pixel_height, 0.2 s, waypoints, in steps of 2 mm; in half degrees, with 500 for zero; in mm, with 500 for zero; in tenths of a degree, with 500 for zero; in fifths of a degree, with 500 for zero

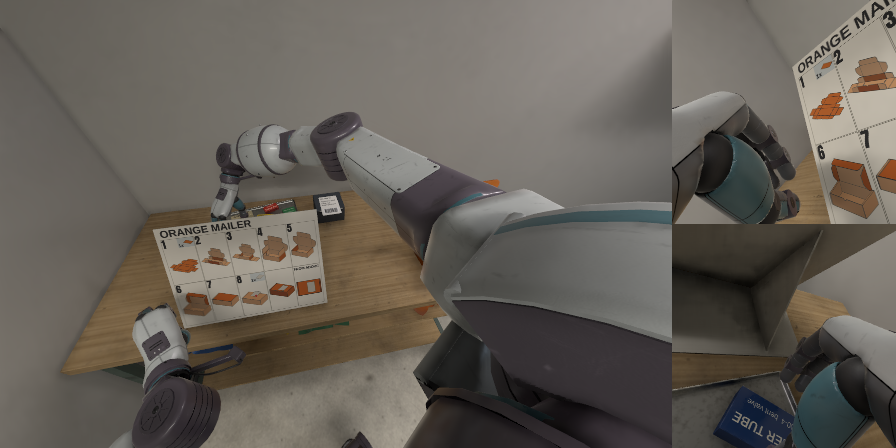R -371 600 580, 0 100 0, -41 0 -91, 76, tips 21 10 153, 30 106 155, 6 106 155. L -384 541 207, -45 79 41, 58 61 -54, 13, tips 21 -42 153, 30 -75 155, 6 -75 155. Base. Head -42 45. Camera 1523, 0 71 71, 100 0 0

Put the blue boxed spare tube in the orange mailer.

R235227461500500500501t500500500i500500500m500500500 L171324491t500500500i500500499m500500500 B500500500 E501500
